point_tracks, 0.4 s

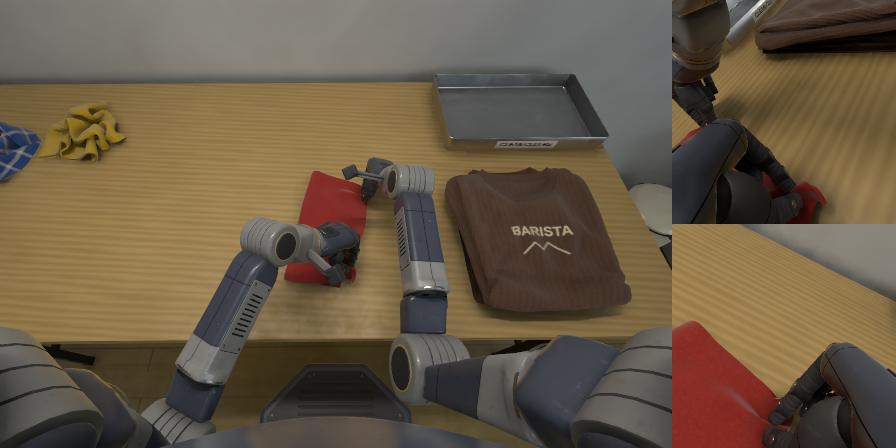R 71 -82 815, -25 45 86, 5 -88 47, 0, tips 16 29 124, 18 45 124, 7 44 70, -10 40 62, -21 40 56. L 25 86 689, 18 62 76, -67 65 -36, 0, tips 17 -39 123, 16 -54 125, 6 -45 63, -10 -43 56, -22 -41 51. Base. Head 0 60. Camera 1483, 0 -50 -87
0: (382.0, 160.1, 0.712)
1: (363.9, 193.1, 0.811)
2: (364.0, 186.3, 0.820)
3: (0.016, 0.029, 0.124)
4: (0.018, 0.045, 0.124)
5: (0.007, 0.044, 0.070)
6: (-0.010, 0.040, 0.062)
7: (-0.021, 0.040, 0.056)
10: (336.7, 229.7, 0.597)
11: (343.9, 267.7, 0.685)
12: (350.2, 261.0, 0.693)
13: (0.017, -0.039, 0.123)
14: (0.016, -0.054, 0.125)
15: (0.006, -0.045, 0.063)
16: (-0.010, -0.043, 0.056)
17: (-0.022, -0.041, 0.051)
base: (0.000, 0.000, 0.000)
head: (0.000, 1.050)

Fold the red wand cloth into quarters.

0: (381.0, 157.0, 0.704)
1: (363.0, 190.7, 0.803)
2: (363.1, 183.9, 0.812)
3: (0.021, 0.070, 0.105)
4: (0.026, 0.011, 0.100)
5: (0.007, 0.044, 0.066)
6: (-0.009, 0.040, 0.058)
7: (-0.020, 0.039, 0.053)
10: (336.9, 229.6, 0.598)
11: (344.0, 267.7, 0.686)
12: (350.3, 261.0, 0.693)
13: (0.020, -0.073, 0.104)
14: (0.024, -0.017, 0.102)
17: (-0.021, -0.041, 0.051)
head: (-0.001, 1.051)
